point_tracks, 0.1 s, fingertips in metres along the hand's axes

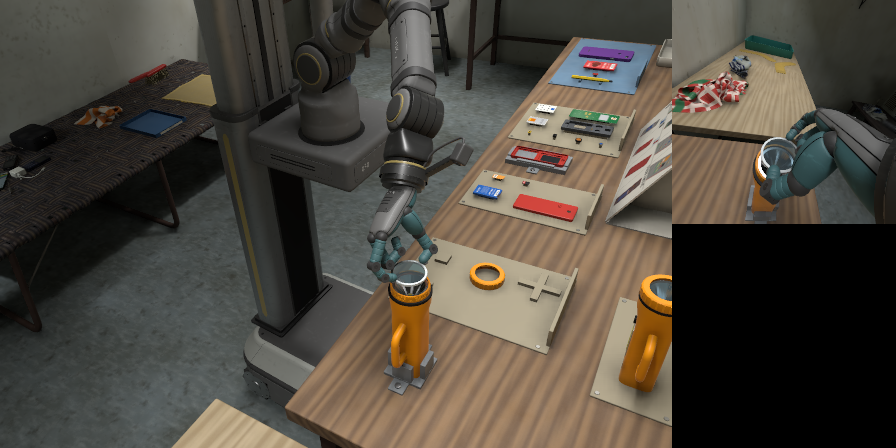R 98 66 731, 37 92 16, -81 40 -43, 27, tips 14 13 91, 14 66 92, 5 38 53. Camera 1460, -8 -80 -59
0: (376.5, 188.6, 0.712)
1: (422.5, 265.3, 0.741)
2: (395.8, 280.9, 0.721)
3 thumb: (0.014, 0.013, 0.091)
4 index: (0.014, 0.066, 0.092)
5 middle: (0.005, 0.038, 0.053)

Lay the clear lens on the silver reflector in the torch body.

0: (376.5, 190.6, 0.714)
1: (418.1, 269.7, 0.739)
2: (400.2, 280.1, 0.726)
3 thumb: (0.014, 0.018, 0.090)
4 index: (0.014, 0.061, 0.091)
